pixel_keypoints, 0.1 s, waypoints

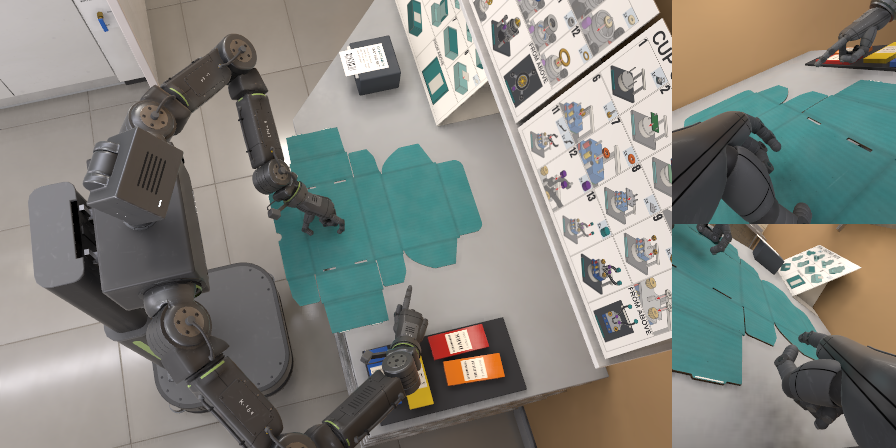R 159 227 1534, 6 10 99, 27 -96 8, 0, tips 33 70 72, 22 118 84, 4 30 61, -8 27 56, -15 27 70. L -26 22 1607, 15 72 68, -98 5 17, 39, tips 13 -4 97, 13 -75 98, 5 -37 63, -8 -34 55, -18 -33 50. Base. Camera 1534, -1 -35 -94

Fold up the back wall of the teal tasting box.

R577650508573645508573633507t500500500m500500500r500500500l502500495 L473463510478516511498513507t500500500m500500499r501500500l500500499 B500501500
